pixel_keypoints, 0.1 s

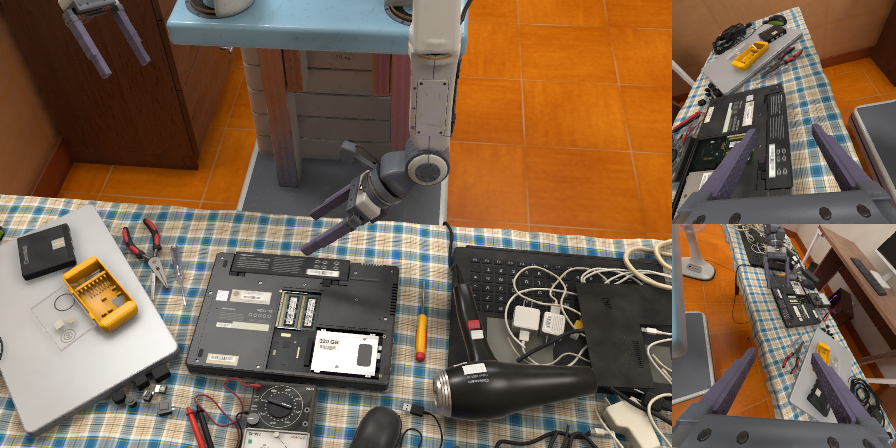R -364 -276 1233, 49 86 12, -52 40 -75, 80. L -38 11 1210, -72 45 52, 13 -65 75, 80. Camera 1655, -4 -63 -77

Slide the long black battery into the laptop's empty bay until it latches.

R252167500 L530457498482479499473537499
